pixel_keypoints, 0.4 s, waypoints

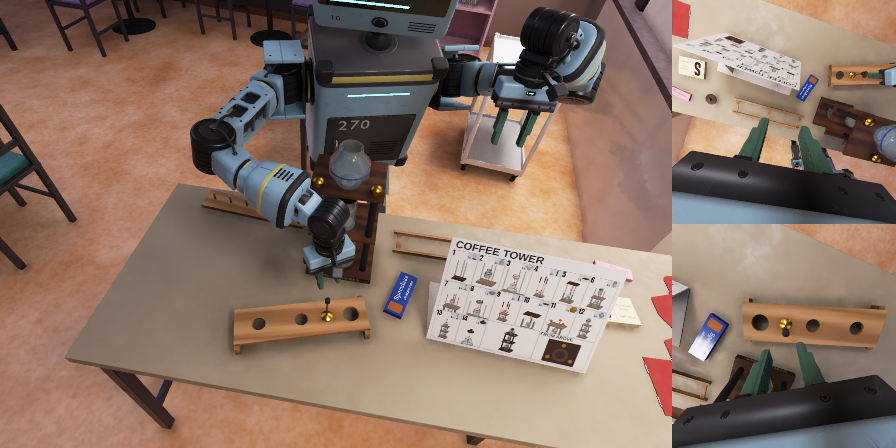R -18 138 940, -2 72 70, -91 28 -31, 34. L 362 -179 810, -6 77 64, -99 -11 4, 42. Base. Camera 993, 5 -67 -74

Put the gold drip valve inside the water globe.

R490566551500605546481616547 L691286500 B500500500
